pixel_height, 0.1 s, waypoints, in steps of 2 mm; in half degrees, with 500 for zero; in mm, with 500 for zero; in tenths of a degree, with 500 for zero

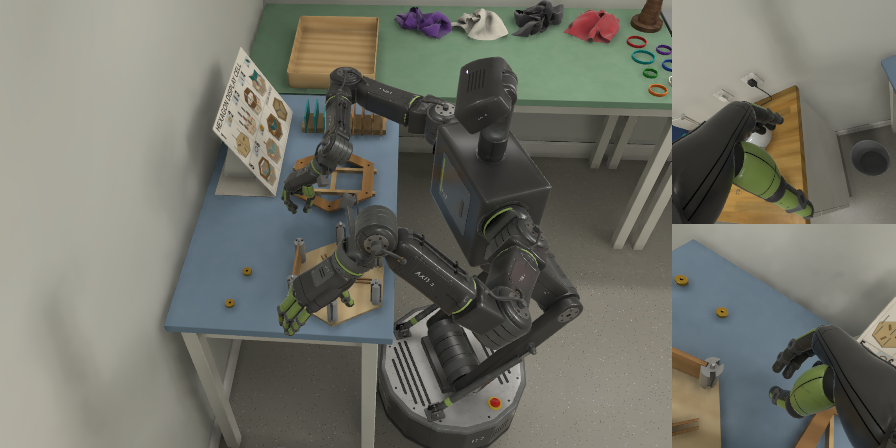R -136 1224 1156, -1 99 -11, -99 1 16, 15, tips 15 31 124, 24 62 125, 6 62 125, -10 40 66, -21 39 59. L -61 919 617, 1 100 0, 96 -1 26, 96, tips 15 12 123, 21 -106 124, 4 -106 125, -13 -107 122, -28 -104 102. Base. Camera 2207, -2 75 67, 100 3 0

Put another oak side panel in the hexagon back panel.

R303194492498502500501t500500500i500500500m500500500r500500499l500500500 L317309643500500501500 B500500500
